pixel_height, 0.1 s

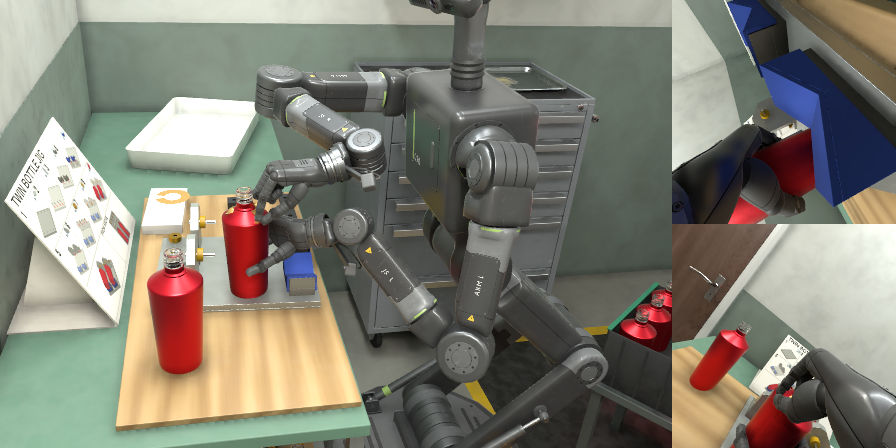R -107 552 1080, -55 82 -16, -78 -57 -24, 0, tips 15 39 124, 17 51 125, 6 44 68, -10 41 61, -21 40 55. L -144 665 1111, -82 34 -47, 49 -4 -87, 70, tips 15 -4 125, 20 -92 128, 4 -86 126, -13 -89 121, -28 -101 104. Base. Camera 762, 2 46 89, 100 -5 0

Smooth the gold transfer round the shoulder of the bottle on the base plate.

R264212215502494493500t500503499i500498499m500500501r500500500l500500500 L243259096500500500485t500450491i500525501m501521496l500508504 B500500500
